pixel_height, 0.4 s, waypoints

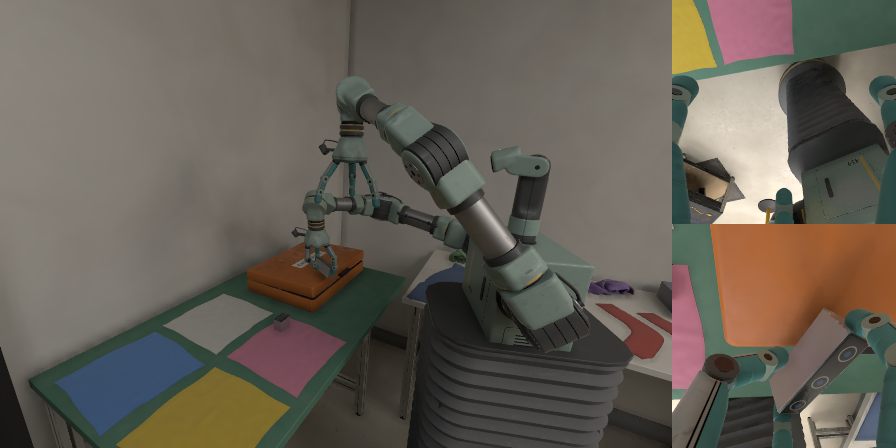R -48 466 1028, 5 100 8, 82 -9 56, 72, tips 0 -4 144, 56 31 148, -56 30 149. L 38 157 779, 0 100 0, 16 0 99, 142, tips 0 82 147, 71 -41 147, -71 -41 147. Base. Camera 622, 1 28 96, 100 -4 0

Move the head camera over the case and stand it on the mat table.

R329286138514466479485t500500500i493498501m507498501 L348196465500500500500 B500500500
